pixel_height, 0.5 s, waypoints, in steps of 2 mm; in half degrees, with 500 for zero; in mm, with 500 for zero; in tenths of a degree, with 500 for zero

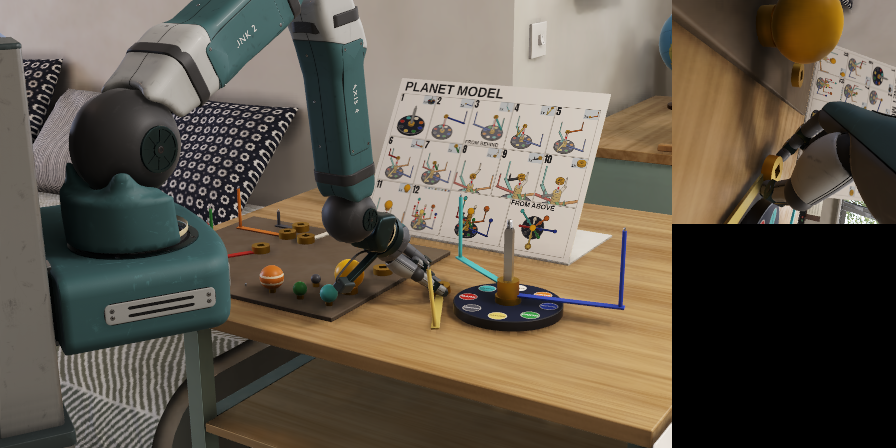R 140 532 1450, 74 67 7, -10 0 100, 15, tips 15 25 124, 15 67 125, 7 43 67. Base. Camera 1372, -1 29 96, 100 3 0

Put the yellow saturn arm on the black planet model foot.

R453242456500506500485t501512497i501488497m500501496 B500500500
